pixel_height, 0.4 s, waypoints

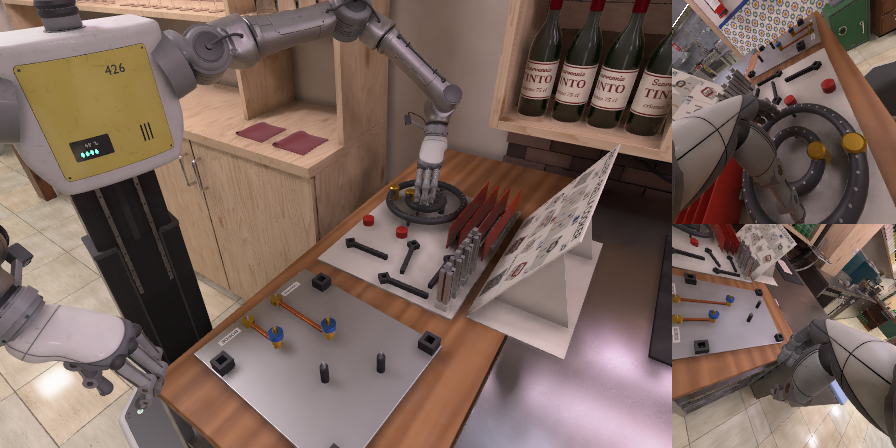R -290 455 313, 0 100 -1, 100 0 3, 38, tips 14 24 134, 25 78 135, 6 78 135, -11 78 131. L 220 605 1017, -1 100 1, 27 0 96, 104, tips 7 26 126, 25 -128 125, 6 -128 125, -11 -129 122. Base. Camera 676, -3 58 82, 100 5 0

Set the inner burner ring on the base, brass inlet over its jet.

R126382221500500500501t500500500i500500500m500500500r500500500 L421198037t500500500i500500501m500500500 B500500500
